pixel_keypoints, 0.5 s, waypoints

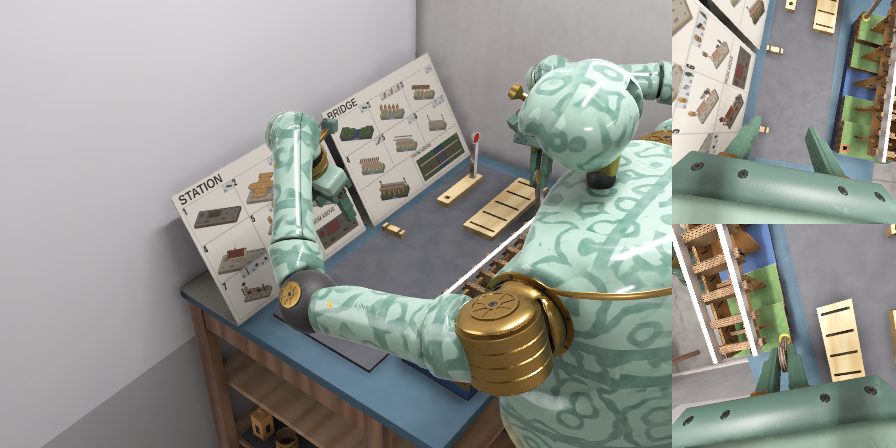R 415 -89 1568, -1 92 38, -71 -27 65, 11. L -2 -32 1410, 33 54 77, 73 37 -57, 62. Base. Camera 1037, -5 -81 -59

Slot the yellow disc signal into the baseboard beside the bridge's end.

R717353491711439497700434494 L475415500 B500500500
